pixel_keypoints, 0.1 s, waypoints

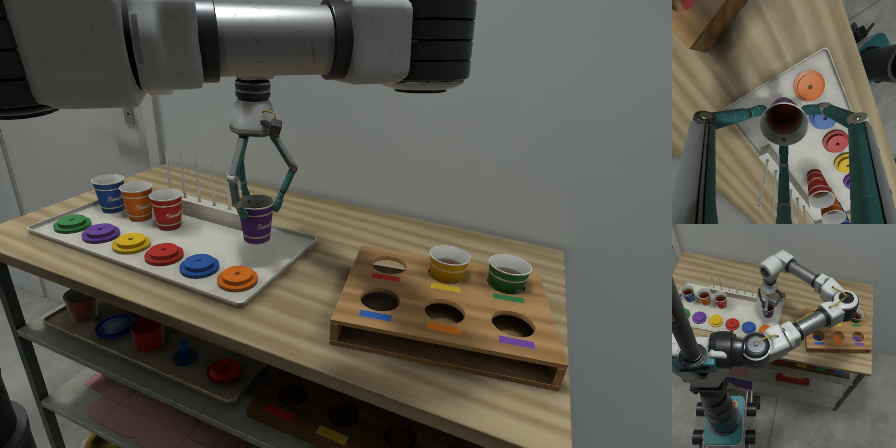R -153 -34 851, -5 90 44, -100 -1 -10, 60, tips 0 -36 199, 31 19 199, -33 19 199. Base. Camera 478, 5 -90 -43

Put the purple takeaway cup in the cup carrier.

R456391427475488430438487432t500507499i491494498m509495498 B500499500
